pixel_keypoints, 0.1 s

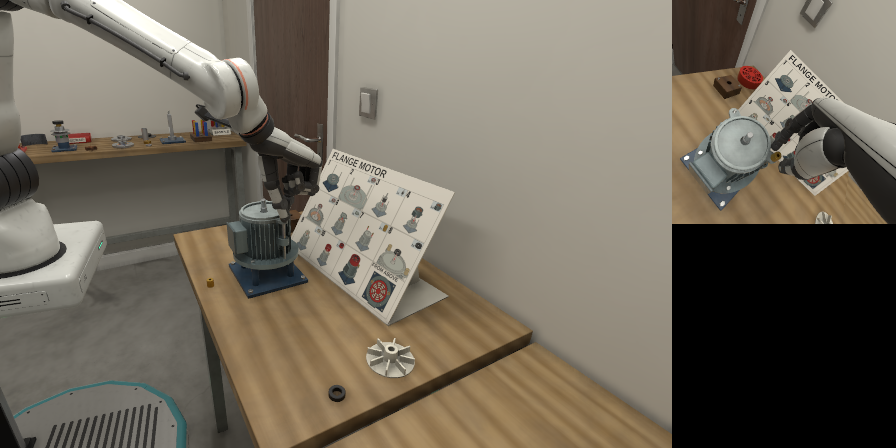R -109 -33 838, -3 91 42, 66 -30 69, 0, tips 6 52 177, 37 80 179, 9 63 99, -14 58 88, -31 58 79. Base. Camera 512, 3 -91 -41

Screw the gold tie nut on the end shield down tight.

R446395501445478501452474501t508510498i495487496m500500500r500500500l501500500 B500500500
